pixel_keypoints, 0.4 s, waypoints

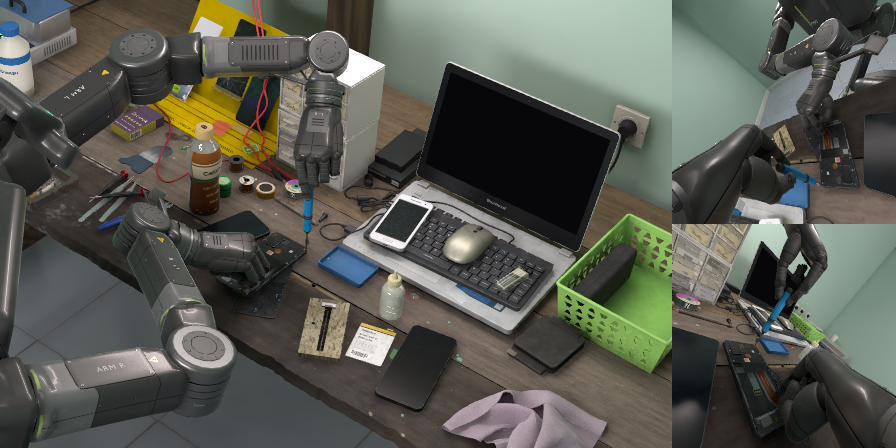R -138 90 1848, 34 64 69, 93 -35 -13, 0, tips 21 44 80, 17 48 125, 6 44 75, -10 40 66, -22 39 60. L -44 -58 1851, -1 84 55, 15 -54 83, 2, tips 16 -35 124, 16 -58 126, 7 -45 62, -10 -43 56, -22 -42 51. Camera 1264, 7 -77 -63

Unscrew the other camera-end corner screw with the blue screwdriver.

R387512501409584501423576500t500500500i500500500m500500500r500500500l500500500 L472350500474442499471450501t501478491i505523490m500501501r500500500l501501501
